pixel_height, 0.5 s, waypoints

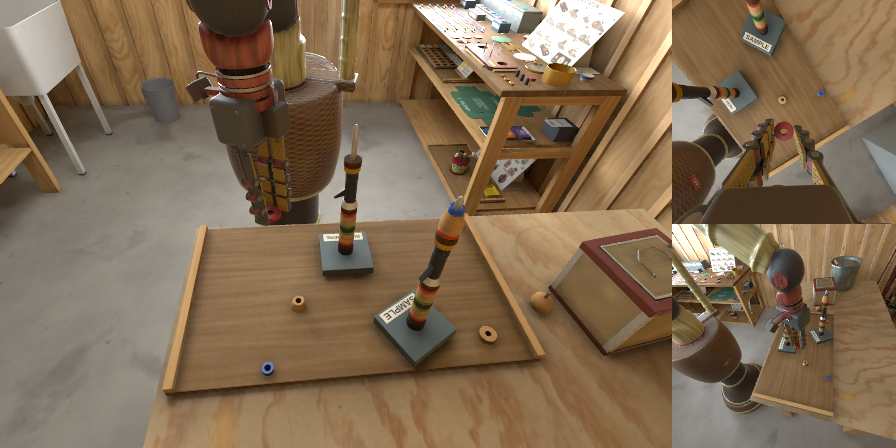R -88 361 415, 6 100 -3, -42 -1 -91, 30. Camera 622, 3 69 72, 100 -4 0

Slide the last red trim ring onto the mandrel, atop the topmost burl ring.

R350094393501491500495
